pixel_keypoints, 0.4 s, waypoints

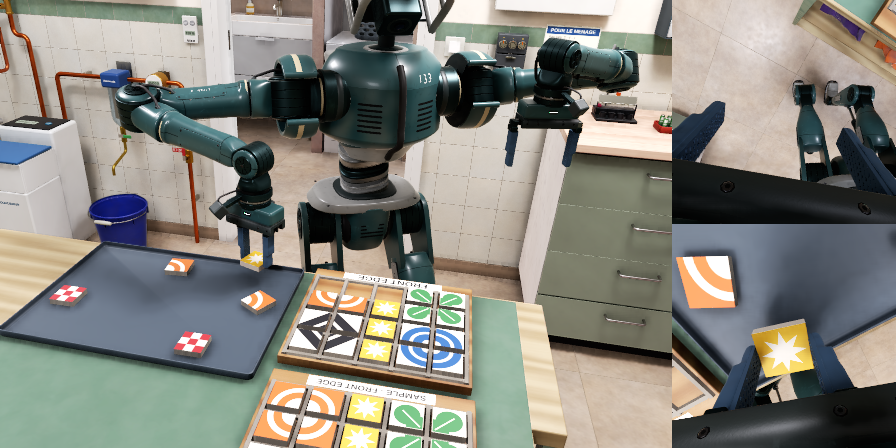R -162 67 1133, -4 89 45, -86 -26 45, 47. L 416 -132 1146, -2 89 46, -100 0 -5, 110. Base. Camera 640, 3 -89 -46

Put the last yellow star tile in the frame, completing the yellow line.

R492479467504565473477556463 L711317500 B500500500
